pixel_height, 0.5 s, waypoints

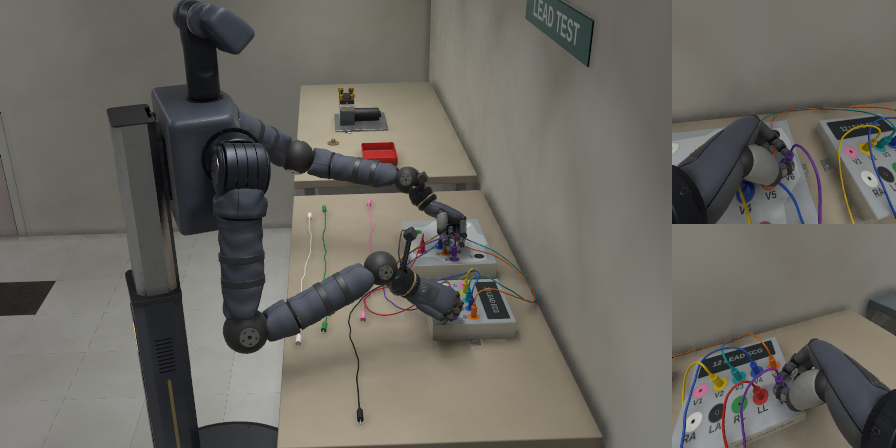R 238 933 1502, 36 75 55, 83 1 -56, 0, tips 14 36 124, 16 59 126, 7 44 67, -10 42 59, -22 40 54. L 286 933 1793, 4 77 -64, -99 -3 -10, 1, tips 14 -35 124, 16 -58 126, 7 -45 64, -10 -43 56, -22 -42 51. Base. Camera 1008, -1 43 90, 100 2 0

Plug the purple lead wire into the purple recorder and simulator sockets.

R450310067500500500499t501516495i503483493m500501497r500502497l500501497 L453250065500500500499t503482494i503517493m500500499r500500500l501500500 B500500500
